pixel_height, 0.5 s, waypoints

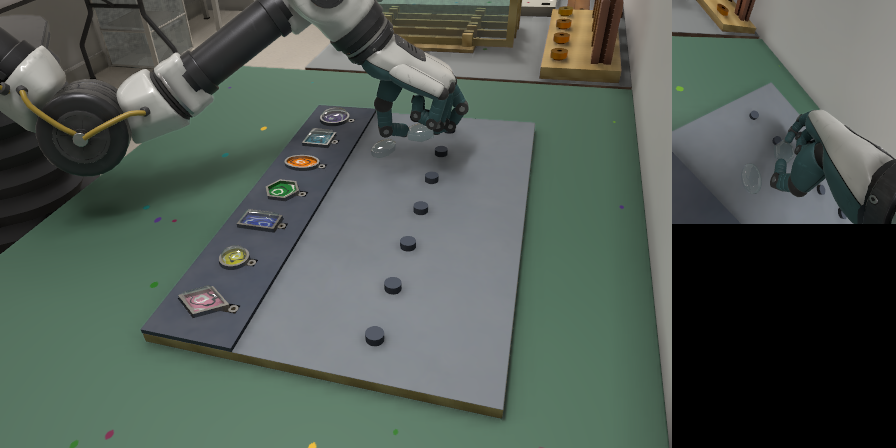R 79 341 642, 1 100 0, 100 -1 -3, 16, tips 17 25 106, 17 68 107, 7 44 64, -10 42 57, -22 41 52. Base. Camera 380, -5 59 81, 100 8 0

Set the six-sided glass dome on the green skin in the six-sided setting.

R319165039500480501485t501504499i501495498m500500500r500499500l500500501
